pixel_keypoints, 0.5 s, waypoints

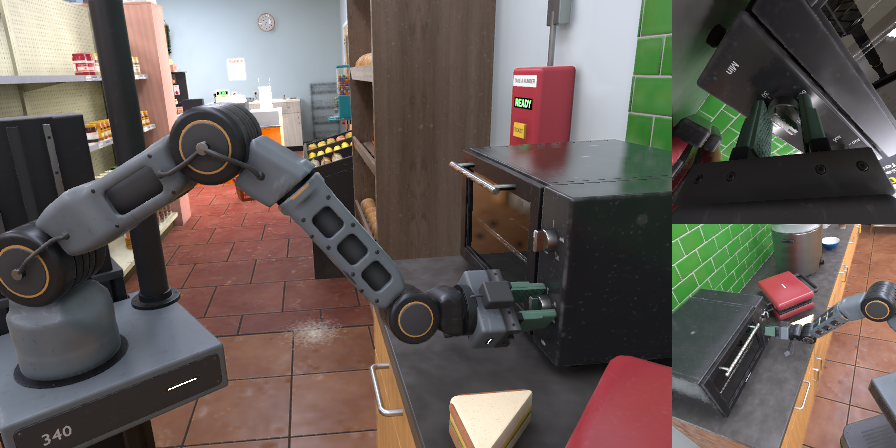R 285 116 701, 99 -3 14, -11 -79 61, 31. Camera 1326, -5 -95 -29

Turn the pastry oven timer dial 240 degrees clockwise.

R617627501698629525698609476
